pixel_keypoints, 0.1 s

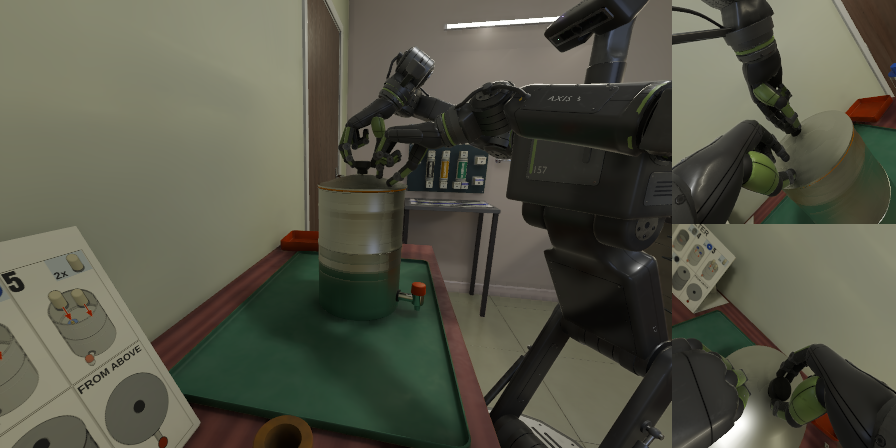R 60 -139 669, -1 97 23, -100 -2 3, 30, tips 14 24 124, 24 69 125, 6 69 125, -10 42 57, -21 41 51. L 102 -97 613, -43 77 47, 71 61 -35, 4, tips 15 -33 125, 16 -60 125, 6 -44 75, -10 -40 66, -22 -39 60. Base. Camera 359, 1 -97 -23

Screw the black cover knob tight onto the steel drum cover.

R527322499533407492518407510t502520495i499491498m500491498r499500500l500500499 L580348501554436499543423503t501503501i500500500m500500500r500500500l500500500 B500500500
